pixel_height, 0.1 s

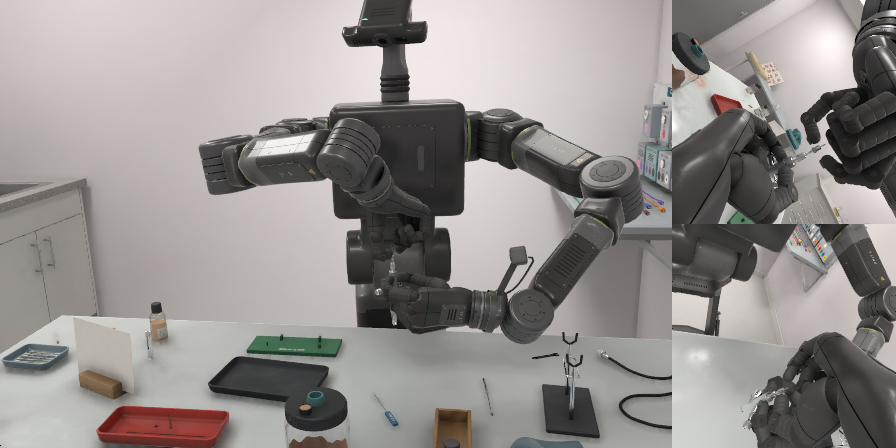R 82 291 932, 5 100 8, 68 -9 72, 7, tips 17 31 107, 18 63 108, 6 43 74, -10 40 66, -21 39 59. L 70 325 938, -70 -21 68, 70 -2 72, 0, tips 18 -36 106, 19 -55 108, 7 -45 62, -11 -43 55, -23 -42 51. Base. Camera 502, -1 24 97, 100 4 0

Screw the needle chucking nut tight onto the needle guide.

R394257211500455499500t500499500i500500500m500500499r500500500l500500500 L387276177500500500500t502481489i505520482m500500499r500500500l501500499 B500500500
